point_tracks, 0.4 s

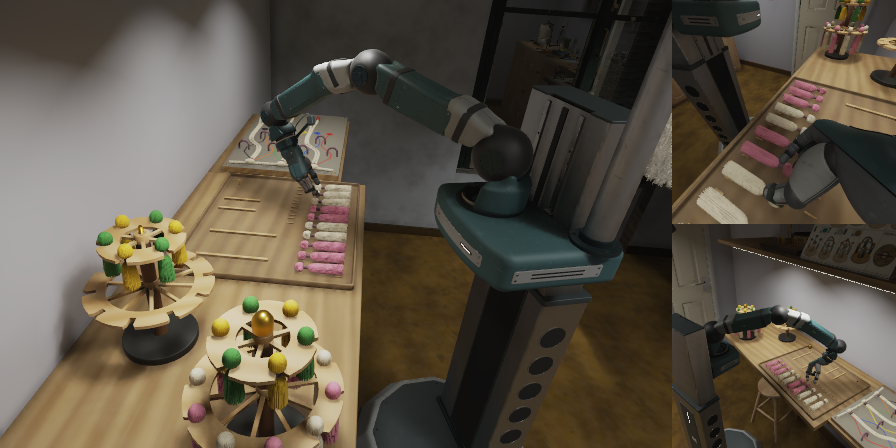R -58 -108 1304, 49 57 66, 1 75 -66, 20, tips 15 22 125, 15 72 126, 6 44 74. Base. Camera 658, 6 -86 -51
0: (292.7, 158.7, 1.225)
1: (315.4, 181.4, 1.318)
2: (315.2, 190.9, 1.291)
3: (0.015, 0.022, 0.125)
4: (0.015, 0.072, 0.126)
5: (0.006, 0.044, 0.074)
base: (0.000, 0.000, 0.000)

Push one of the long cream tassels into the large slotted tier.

0: (304.0, 157.0, 1.257)
1: (324.4, 184.8, 1.338)
2: (326.8, 190.9, 1.304)
5: (0.006, 0.043, 0.074)
base: (0.000, 0.000, 0.001)
